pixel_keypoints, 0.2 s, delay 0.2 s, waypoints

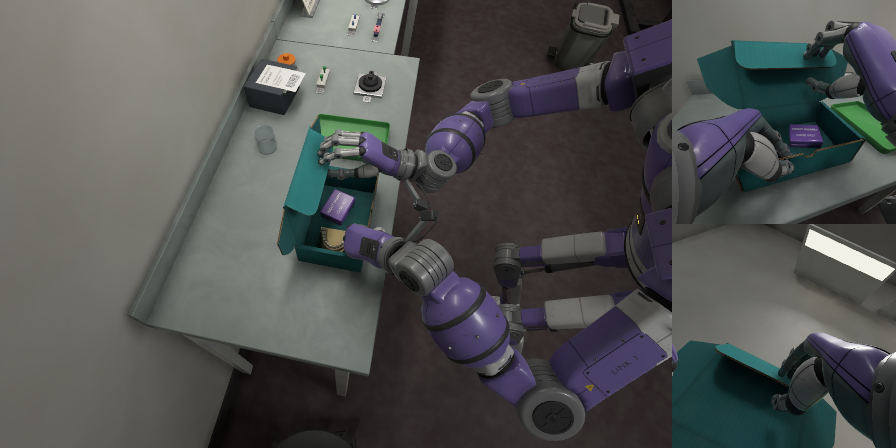R -13 -115 748, -94 18 29, -34 -52 -79, 32, tips 15 25 124, 21 69 125, 4 75 125, -12 74 121. L 65 17 798, 13 -9 99, 98 18 -11, 0, tips 16 -39 124, 21 -52 126, 4 -52 125, -13 -53 122. Base. Camera 765, -1 -49 -87

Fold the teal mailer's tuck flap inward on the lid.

R559372447506413463495391473t500500500i500499500m500490499r500494500 L526523500534512500525509500t503484494i499508495m501505497r501501500 B500500500
